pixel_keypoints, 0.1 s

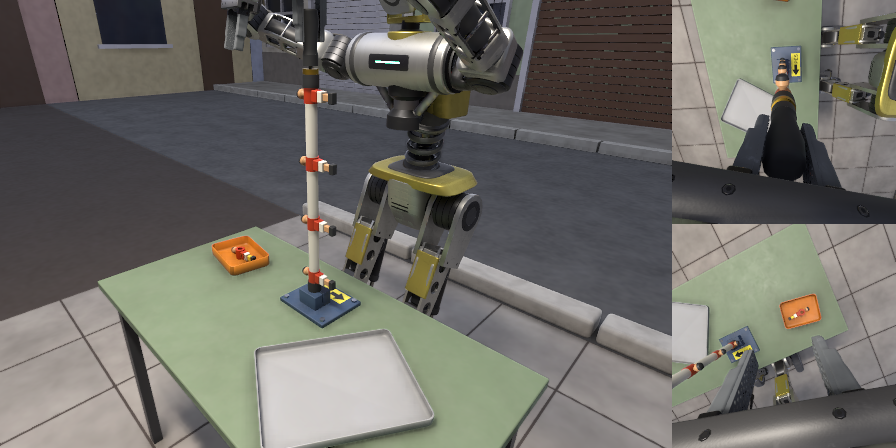R -238 -418 953, -21 93 29, -53 -36 77, 55. L -49 -353 765, -1 90 43, 88 -20 43, 31. Base. Camera 1224, 1 -91 -41

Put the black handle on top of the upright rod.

R405149500 L471124503483220491462221515 B500500500
